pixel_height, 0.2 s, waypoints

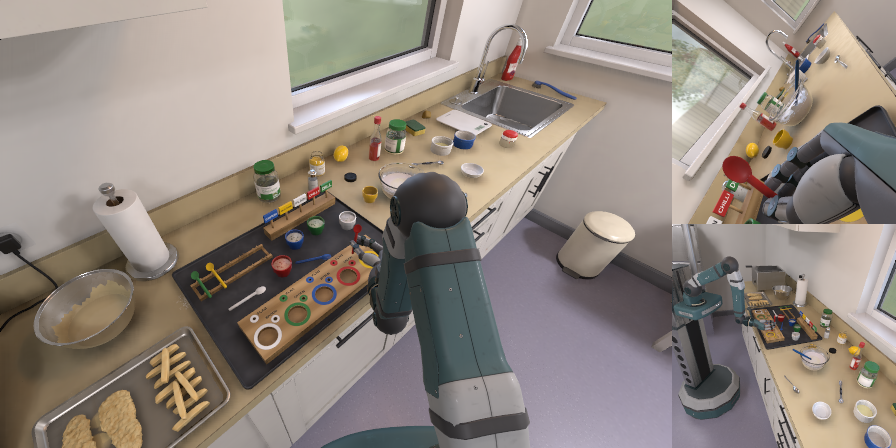R 57 653 590, -70 -2 71, 69 21 69, 4, tips 15 37 124, 25 55 126, 7 57 125. Base. Head -2 44. Camera 752, 0 70 71, 100 0 0

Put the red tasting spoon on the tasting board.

R356248089505500501496t501508498i499497499m500498499 B500500501
